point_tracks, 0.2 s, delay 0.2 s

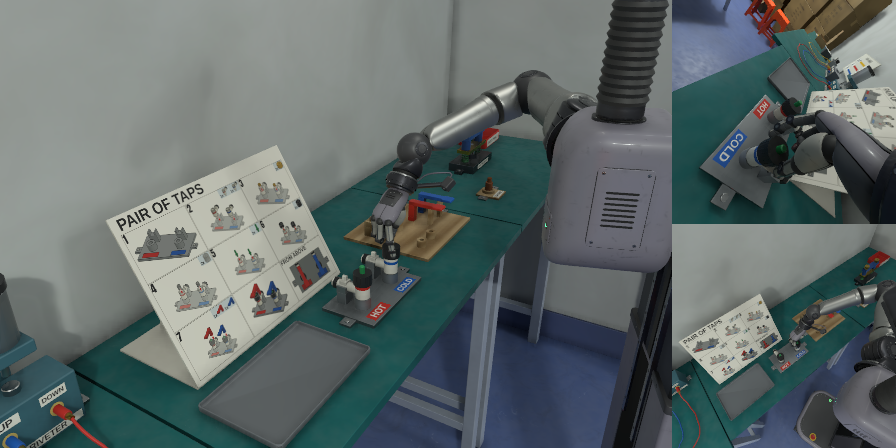R 109 47 1174, 1 90 43, -62 34 -71, 12, tips -4 21 105, 30 55 106, 6 37 58, -8 36 51. Base. Camera 639, -3 -90 -43
0: (391.1, 190.8, 1.122)
1: (393.8, 243.2, 1.185)
2: (384.9, 249.2, 1.162)
3: (-0.004, 0.021, 0.105)
4: (0.030, 0.055, 0.106)
5: (0.006, 0.037, 0.058)
6: (-0.008, 0.036, 0.051)
base: (0.000, 0.000, 0.000)

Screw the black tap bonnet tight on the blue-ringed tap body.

0: (391.1, 190.8, 1.122)
1: (392.2, 244.4, 1.181)
2: (386.7, 248.1, 1.167)
3: (0.007, 0.028, 0.105)
4: (0.023, 0.047, 0.104)
